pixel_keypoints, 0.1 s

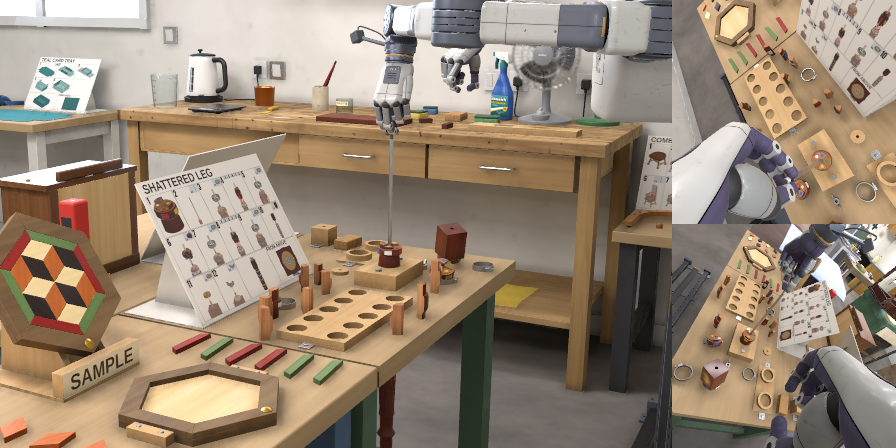R 307 -315 2273, -1 97 23, -72 15 -67, 16, tips 17 25 106, 17 69 108, 7 43 74, -10 40 66, -22 39 60. L 120 -207 2015, 17 79 59, 38 -61 70, 0, tips 15 -40 124, 23 -56 125, 6 -51 125, -10 -40 62, -21 -40 56. Base. Camera 587, 0 -97 -23

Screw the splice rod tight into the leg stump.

R627229500631304501619305499t500500500m500500500r500500500l500500500 L538280506558350500550359500t500494498i499503499m500502498r500500497l500500498 B500500500
